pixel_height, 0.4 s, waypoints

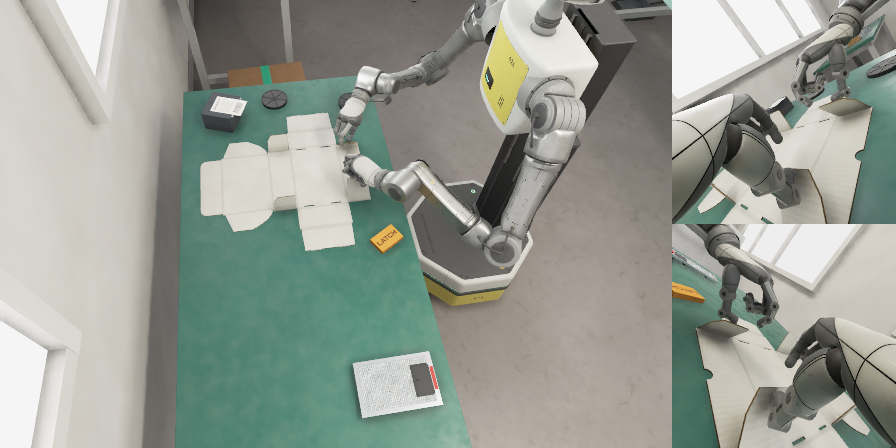R 46 1226 1122, -24 87 -44, -43 -50 -75, 21, tips 16 26 121, 17 80 124, 6 47 80, -11 44 72. L 69 1223 983, -37 86 34, 65 50 -57, 22, tips 16 -26 122, 17 -80 123, 7 -47 80, -11 -44 71. Base. Camera 1296, 1 84 54, 100 -1 0

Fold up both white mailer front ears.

R345153038500511501506t500493501m500500500r499500499 L350174041499489500506t499506501i500500500m500500500r500500500 B500500500
